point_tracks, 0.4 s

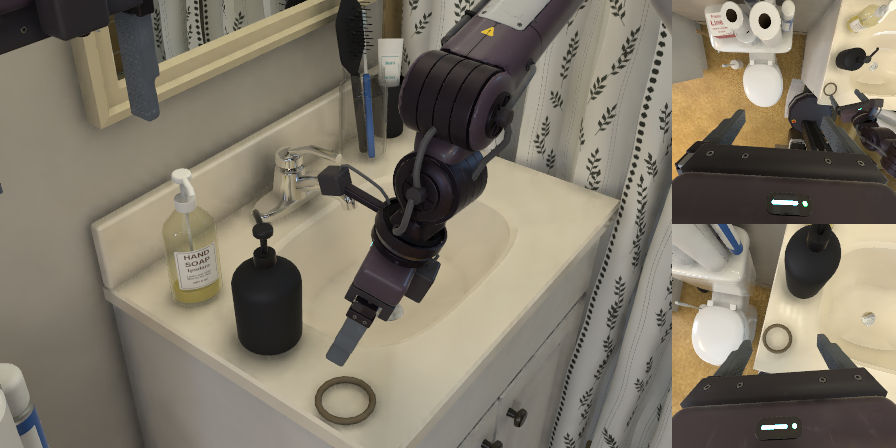R 21 102 830, -35 68 64, 34 -54 77, 94. L -169 -57 494, 1 81 58, 62 -46 63, 110. Camera 676, 0 -81 -58
0: (399.8, 243.7, 0.753)
1: (336.4, 355.1, 0.787)
2: (371.1, 286.5, 0.874)
10: (22.3, -61.2, 0.425)
11: (147.4, 96.5, 0.536)
12: (-26.4, 176.1, 0.453)

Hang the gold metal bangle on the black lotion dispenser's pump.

0: (400.4, 310.8, 0.781)
1: (334.0, 414.1, 0.812)
2: (362.7, 340.1, 0.900)
10: (23.3, -62.1, 0.424)
11: (147.9, 96.0, 0.535)
12: (-25.9, 175.3, 0.453)
